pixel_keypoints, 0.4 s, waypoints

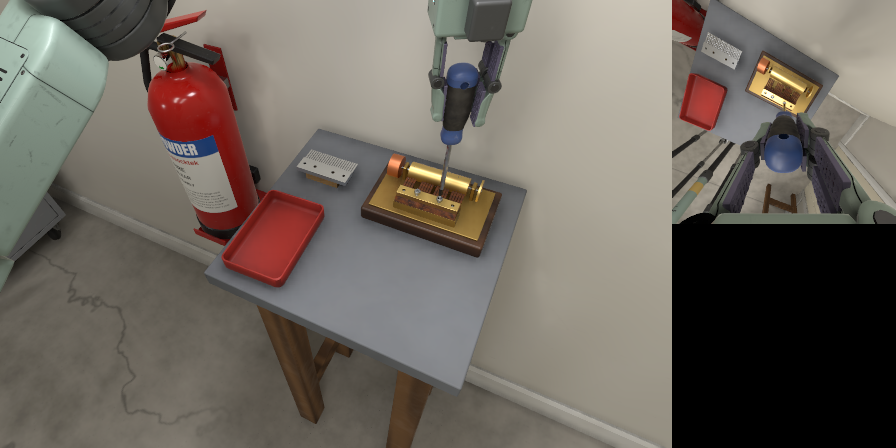R 139 -138 507, 5 62 78, 100 -5 -3, 31. Base. Camera 547, -5 -62 -78

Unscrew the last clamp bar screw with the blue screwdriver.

R641157503607305522632330481
